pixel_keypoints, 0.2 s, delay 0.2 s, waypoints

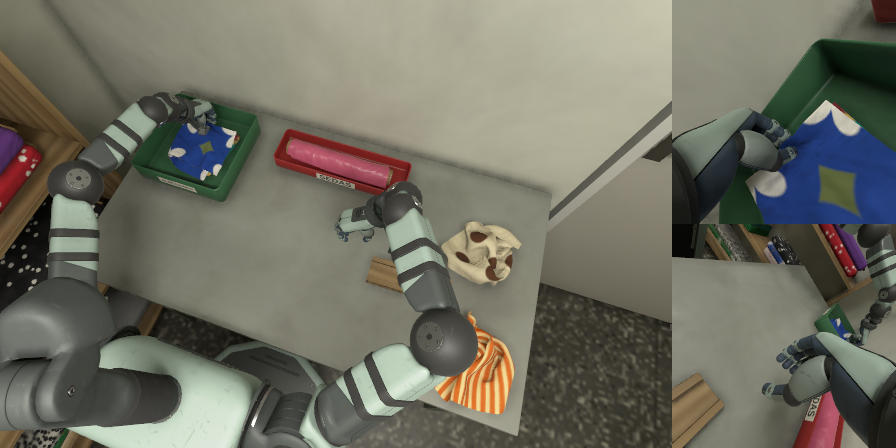R 45 31 909, 9 43 90, -98 -11 15, 33, tips 12 16 104, 18 62 105, 3 63 105, -11 63 102. L -362 -278 1134, -1 43 90, -34 85 -41, 0, tips 13 -35 103, 18 -47 105, 4 -48 105, -11 -44 102. Base. Camera 957, -1 -41 -91

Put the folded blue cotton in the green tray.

R516484500532521499506517501t500500500i500499500m500500500r500500500 L360308501371360498376346503t500510502i500494501m499497500r500491500 B500500500
